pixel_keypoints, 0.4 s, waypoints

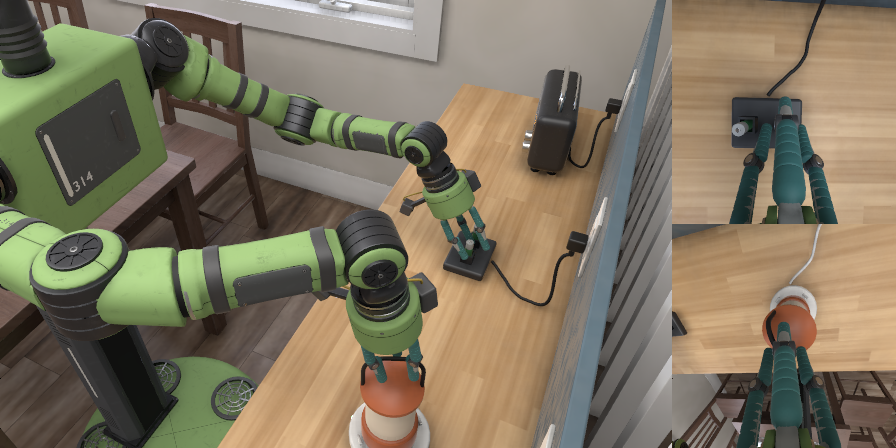R 79 183 729, 19 69 70, -5 72 -69, 34. L 262 41 1076, 47 79 40, -1 46 -89, 37. Camera 823, -3 -74 -67

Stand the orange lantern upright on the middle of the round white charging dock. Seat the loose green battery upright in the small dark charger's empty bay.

R542600463556647478558725456 L600432487630527471620491505
